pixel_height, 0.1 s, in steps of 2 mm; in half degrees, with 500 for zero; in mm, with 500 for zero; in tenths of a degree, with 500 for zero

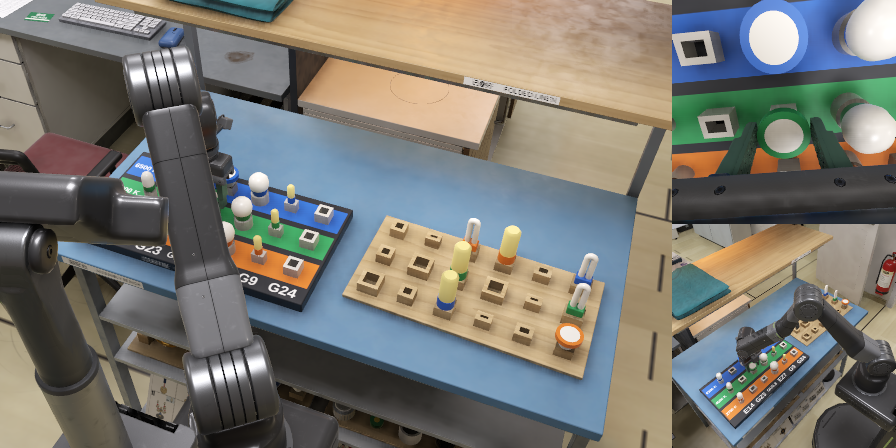R -262 1065 1134, 0 100 0, 93 0 -37, 52. Base. Camera 1997, 1 71 70, 100 -1 0

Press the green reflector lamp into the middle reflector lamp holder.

R208196467500500500508 B500500500
